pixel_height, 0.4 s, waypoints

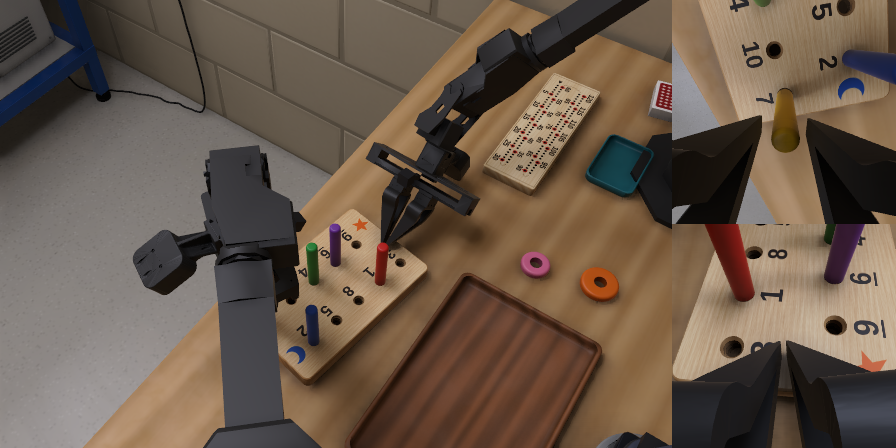R 63 741 514, -45 69 -57, -80 -3 60, 3. L -91 673 401, 0 100 0, 49 0 -87, 25. Camera 771, -1 81 59, 100 1 0

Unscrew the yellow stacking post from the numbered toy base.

R388238030500500500501 L258287096500597500500
